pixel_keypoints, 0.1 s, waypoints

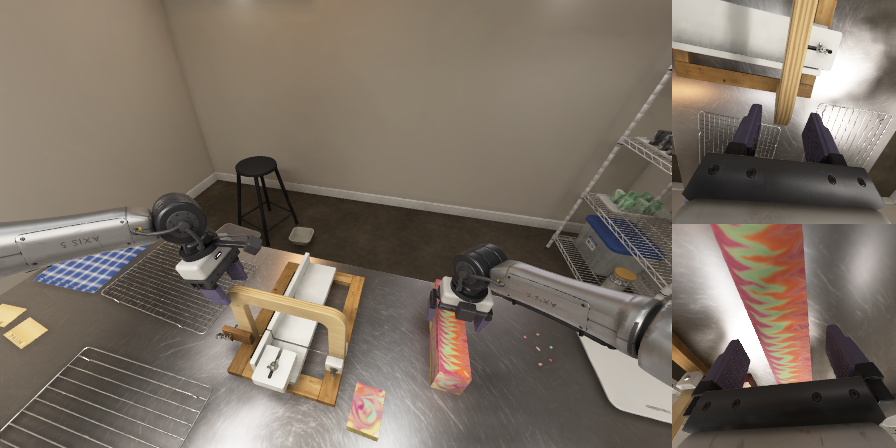R 274 215 605, 0 78 63, 96 17 -21, 94. L -217 127 528, 25 79 55, -26 61 -75, 52. Base. Camera 651, 0 -78 -63

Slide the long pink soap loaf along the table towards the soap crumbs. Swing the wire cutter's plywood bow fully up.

R627600539597641527629652542 L369540531394613555403593501 B500500500
